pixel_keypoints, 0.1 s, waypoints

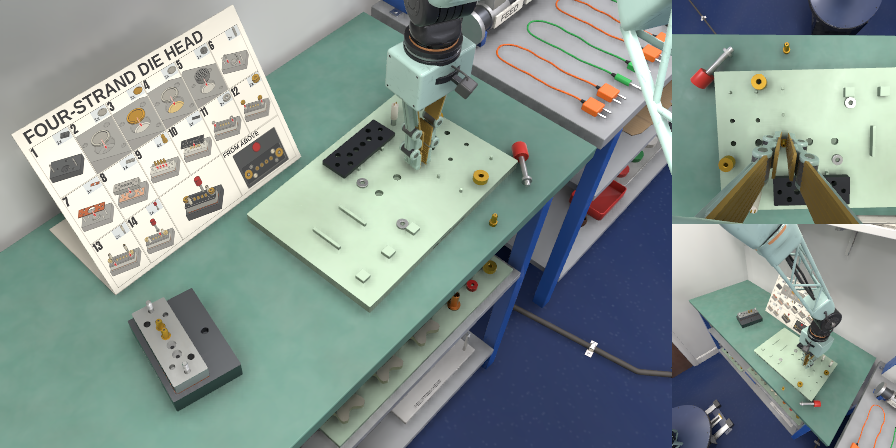R 148 -127 1355, 0 61 79, -78 49 -39, 11. Camera 1041, 0 -61 -79

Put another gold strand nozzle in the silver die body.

R587319499585389498576396501
